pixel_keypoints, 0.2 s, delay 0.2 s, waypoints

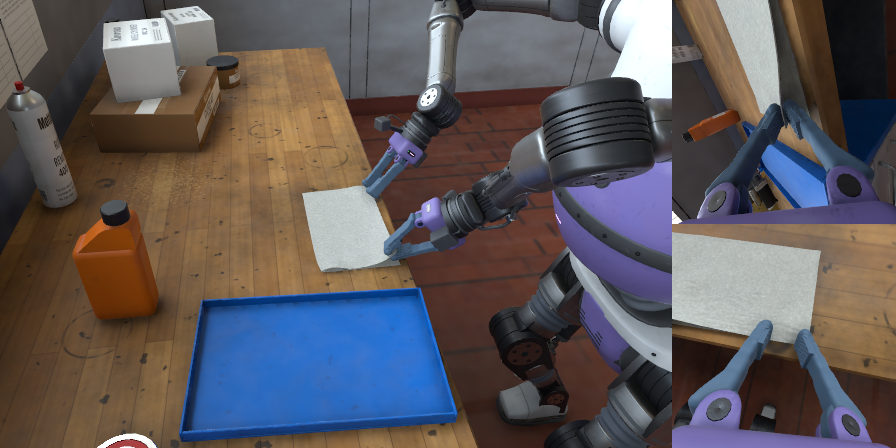R 78 -80 1141, -62 74 25, -14 -42 89, 30. L 102 45 966, -76 43 49, 65 58 49, 1. Camera 645, 0 -80 -60

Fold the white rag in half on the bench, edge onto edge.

R573376502539450499533437504 L616495504561543502556535504
